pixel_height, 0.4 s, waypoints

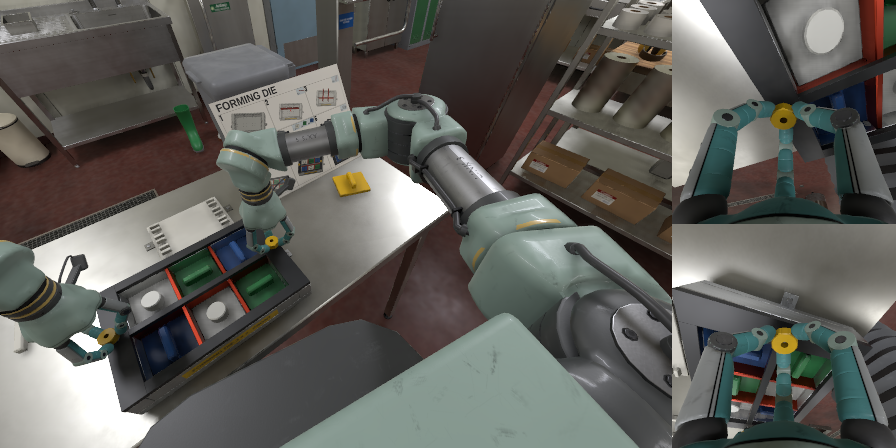R -149 513 376, 0 100 0, 45 0 -89, 22, tips 0 -19 145, 18 7 145, -17 9 145. L -416 512 160, 0 100 0, 73 0 69, 23, tips 0 19 145, 17 -10 146, -18 -7 146. Base. Head -27 50. Camera 595, 0 77 64, 100 0 0

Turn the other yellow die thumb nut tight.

R271241083500607500485t500515493i479494489m518490490 L105335084500608500485t500489495i484511491m518505491 B500500500 E500500
